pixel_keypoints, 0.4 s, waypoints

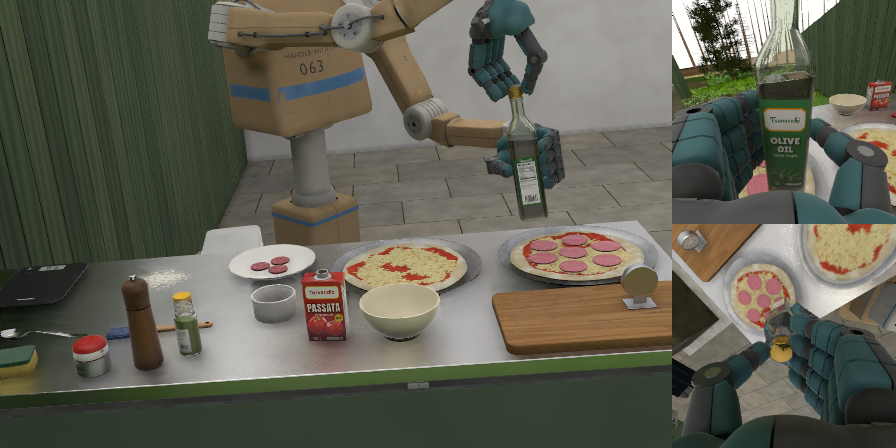R 371 -296 1774, 22 93 30, -76 -3 64, 25, tips 0 -33 181, 43 18 184, 14 18 184, -14 18 184, -43 18 184. L 417 -126 1838, -12 34 -93, -97 17 19, 55, tips 0 45 180, 43 -37 184, 14 -37 184, -14 -37 184, -43 -36 184. Camera 741, -10 -94 -34

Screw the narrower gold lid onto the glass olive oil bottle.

R666205500687289498665292501t500496500i500505500m500505500r500505500l500505500 L685390500675415499703408501t500473494i500513497m500513497r500513497l500516495
